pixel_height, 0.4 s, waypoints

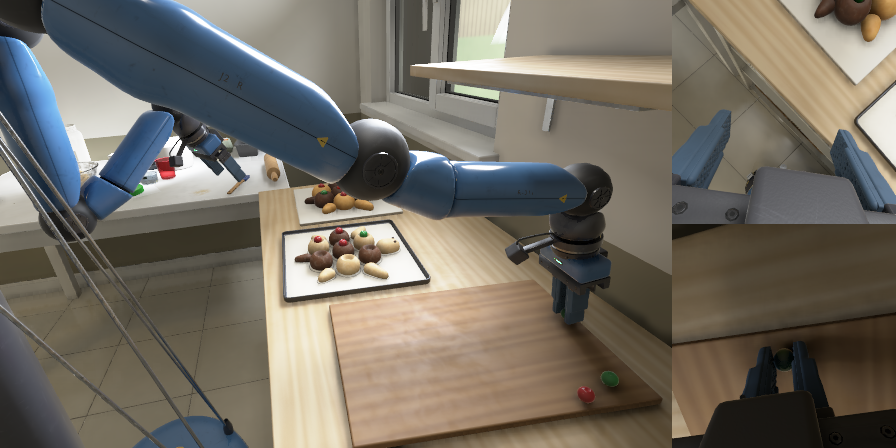R 368 424 506, 14 99 2, 16 0 -99, 19. L -310 286 972, 35 85 39, 74 0 -67, 94. Base. Camera 459, -3 43 90, 100 6 0

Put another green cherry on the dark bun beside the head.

R561283082500500501498 L227171173 B500500500
